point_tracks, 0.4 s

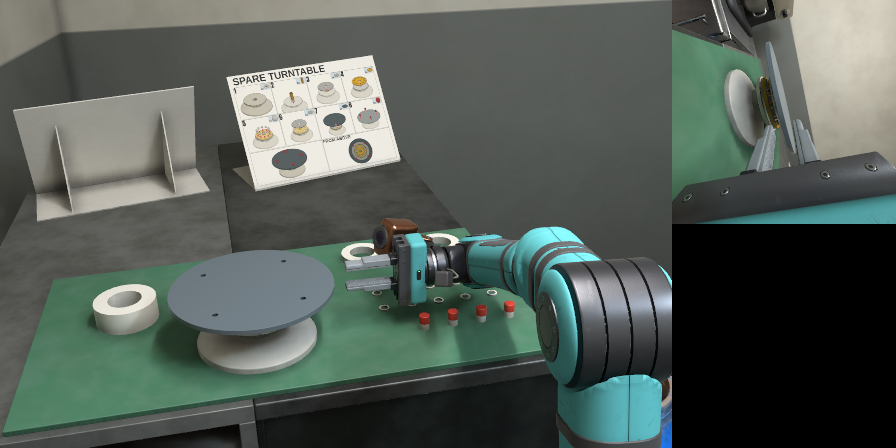R 27 85 1262, -99 10 -13, -4 -91 -41, 26. Camera 701, -5 -91 -41
0: (422.1, 266.6, 1.277)
1: (352.1, 286.9, 1.271)
2: (351.1, 262.3, 1.253)

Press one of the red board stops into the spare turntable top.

0: (423.9, 266.2, 1.278)
1: (354.0, 286.5, 1.272)
2: (353.1, 261.9, 1.254)
